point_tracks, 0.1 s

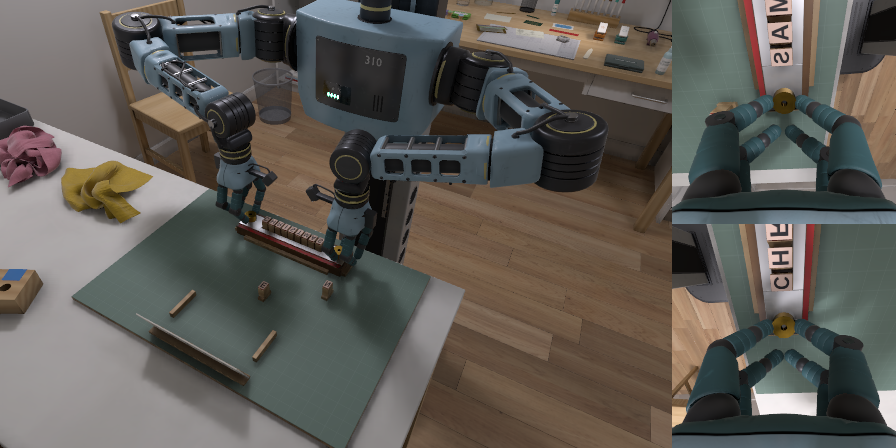R -197 -29 934, -3 75 66, -50 56 -66, 18, tips 18 -17 131, 19 17 131, -19 8 128, -19 -8 128. L 22 56 850, -3 74 67, 53 -55 64, 19, tips 19 18 131, 19 -18 131, -19 -11 129, -19 9 129. Base. Camera 659, 4 -75 -66
0: (236.0, 161.6, 0.854)
1: (248.1, 204.4, 0.946)
2: (236.6, 214.1, 0.921)
3: (0.018, -0.017, 0.131)
4: (0.019, 0.017, 0.131)
5: (-0.019, 0.008, 0.128)
6: (-0.019, -0.008, 0.128)
10: (349.9, 204.0, 0.770)
11: (351.5, 246.1, 0.863)
12: (341.1, 258.2, 0.837)
13: (0.019, 0.018, 0.131)
14: (0.019, -0.018, 0.131)
15: (-0.019, -0.011, 0.129)
16: (-0.019, 0.009, 0.129)
base: (0.000, 0.000, 0.000)

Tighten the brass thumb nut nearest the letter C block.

0: (241.6, 159.7, 0.861)
1: (252.8, 206.0, 0.944)
2: (241.9, 208.1, 0.937)
3: (0.018, -0.013, 0.130)
4: (0.019, 0.009, 0.128)
5: (-0.019, 0.011, 0.129)
6: (-0.019, -0.011, 0.129)
10: (344.3, 206.4, 0.764)
11: (347.4, 253.3, 0.847)
12: (335.3, 255.9, 0.841)
13: (0.018, 0.014, 0.130)
14: (0.019, -0.012, 0.129)
15: (-0.019, -0.012, 0.130)
16: (-0.019, 0.011, 0.130)
